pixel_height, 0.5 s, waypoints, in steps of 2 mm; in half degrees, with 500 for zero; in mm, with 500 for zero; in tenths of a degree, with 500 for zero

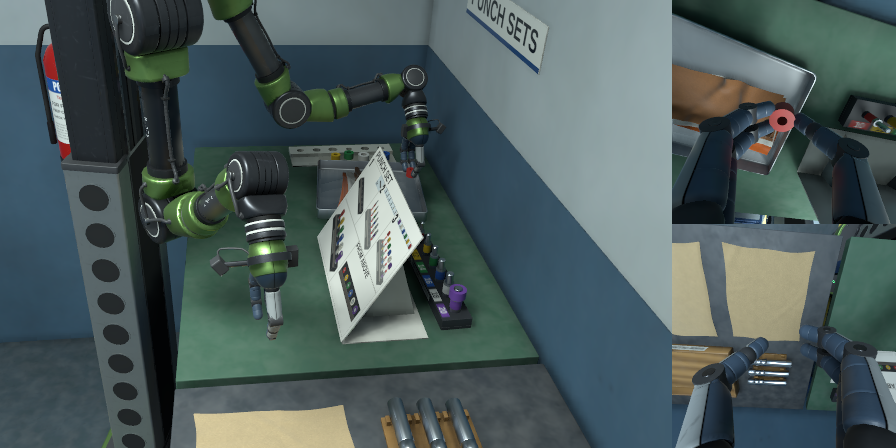R -78 700 842, 0 100 0, -29 0 96, 34, tips 0 -26 146, 12 25 147, -12 25 147. L 244 834 1663, -1 100 0, 28 0 -96, 19, tips 0 18 145, 12 -18 146, -12 -17 146. Base. Camera 1798, 2 52 85, 100 -4 0

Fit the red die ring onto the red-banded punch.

R267319549500500500501t500500500i500500500m500500500 L421185482500533500485t500490496i500510497m500509497 B500500500
